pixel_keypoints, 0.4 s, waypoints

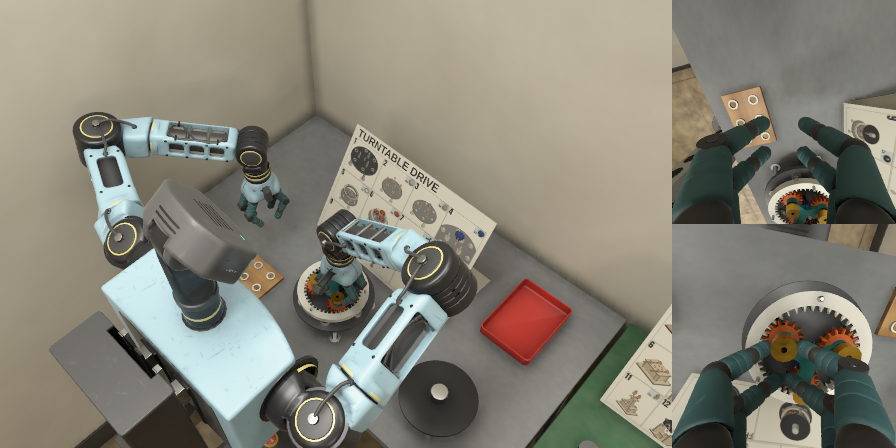R 14 148 1404, 3 61 80, -82 -44 37, 24, tips 18 -20 131, 19 20 131, -19 7 127, -19 -8 127. L -167 -26 1498, 4 62 79, 86 -43 29, 29, tips 18 22 131, 19 -23 131, -19 -22 131, -19 22 131. Base. Camera 1310, -4 -61 -79

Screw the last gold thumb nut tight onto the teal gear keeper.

R499551503511596508489597497t500499500i500501500m500509501r500492501 L422432500438476500420489500t500500500i500500500m500501500r500499500 B500500500
